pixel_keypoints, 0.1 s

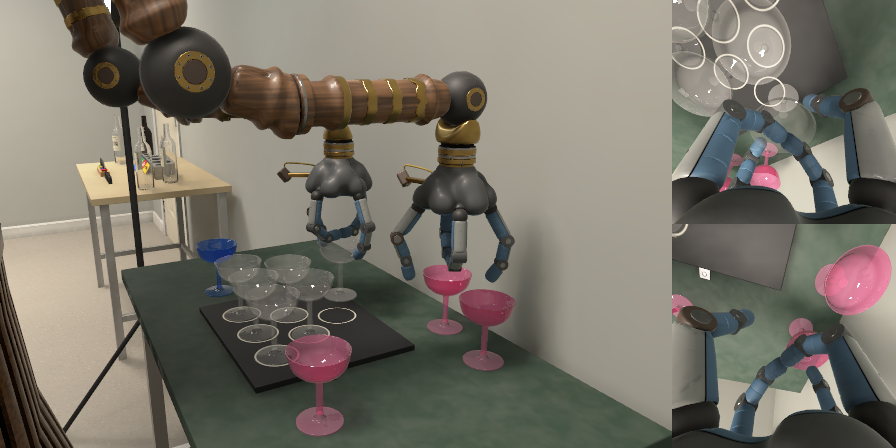R 192 79 930, 0 97 25, 100 1 -4, 115, tips 0 -68 179, 8 0 149, 0 67 179, -8 0 148. L 8 41 1131, 1 96 27, -66 -19 73, 84, tips 0 50 179, 8 0 148, 0 -54 180, -8 0 149. Base. Camera 486, -1 -97 -26

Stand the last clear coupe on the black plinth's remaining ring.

R642470501599574501677574501t500500500i492500493m500500500r506500494 L501447477488527475515543479t500488496i493500494m500515496r508500494 B500500500
